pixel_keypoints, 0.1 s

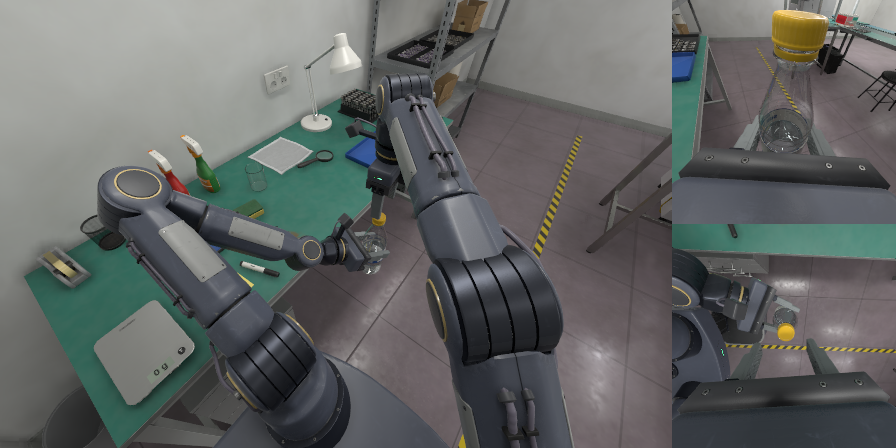R 103 -46 579, 0 66 75, 52 -64 56, 64. L 110 56 712, 81 -4 58, 46 67 -59, 57. Camera 744, 0 -66 -76

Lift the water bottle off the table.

R555397500 L505536498548544501534517494
